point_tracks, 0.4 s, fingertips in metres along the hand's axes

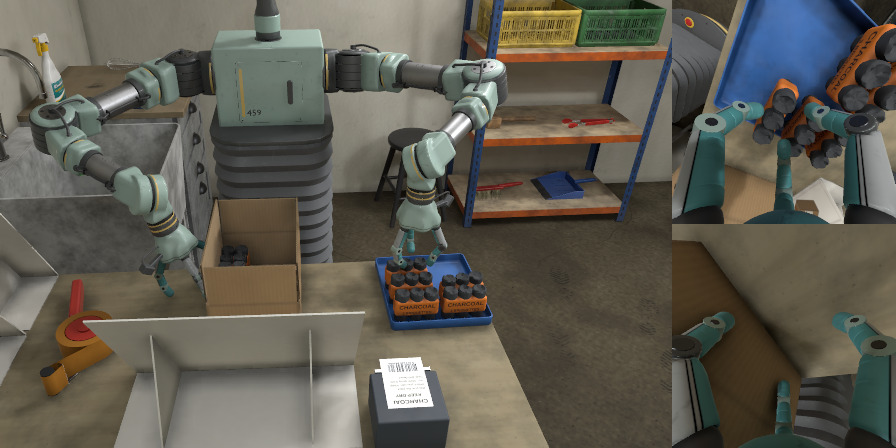R -309 130 1295, 30 80 51, -52 -31 79, 120, tips 0 -68 146, 58 34 147, -59 34 146. L 176 73 1305, -1 85 53, 92 21 -33, 53, tips 0 35 147, 30 -17 147, -30 -17 147. Base. Camera 1695, 0 -85 -53
0: (171.8, 239.1, 1.234)
1: (207.0, 294.5, 1.240)
2: (185.9, 269.8, 1.351)
3 thumb: (0.000, -0.068, 0.146)
4 index: (0.058, 0.034, 0.147)
5 middle: (-0.059, 0.034, 0.146)
10: (418.1, 209.6, 1.241)
11: (429.6, 259.3, 1.293)
12: (398.1, 251.7, 1.317)
13 thumb: (0.000, 0.035, 0.147)
14 index: (0.030, -0.017, 0.147)
15 middle: (-0.030, -0.017, 0.147)
base: (0.000, 0.000, 0.000)

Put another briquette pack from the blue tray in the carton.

0: (172.1, 238.9, 1.234)
1: (207.2, 294.5, 1.239)
2: (186.2, 269.5, 1.352)
4 index: (0.059, 0.034, 0.147)
5 middle: (-0.061, 0.033, 0.146)
10: (417.2, 219.2, 1.254)
11: (428.5, 268.3, 1.306)
12: (397.4, 260.6, 1.330)
14 index: (0.030, -0.017, 0.146)
15 middle: (-0.030, -0.017, 0.146)
